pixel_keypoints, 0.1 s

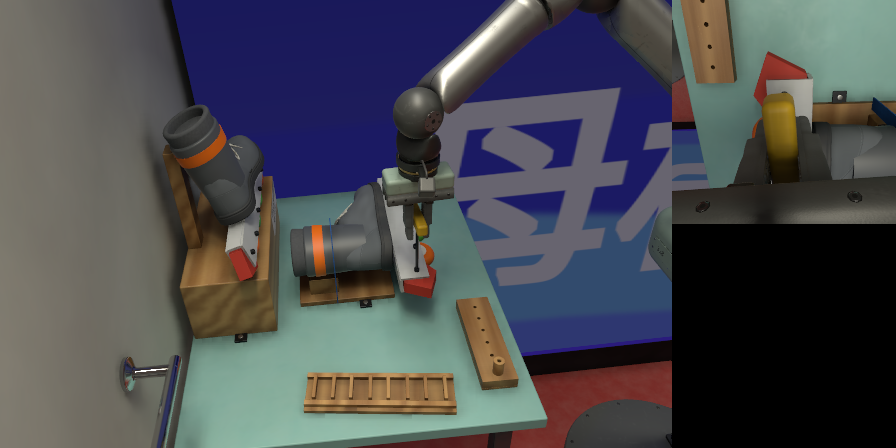R 141 12 1044, 7 81 58, -99 13 -6, 17. Base. Camera 833, -7 -81 -58

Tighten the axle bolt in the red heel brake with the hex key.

R580423502585510502574513503 B500500500
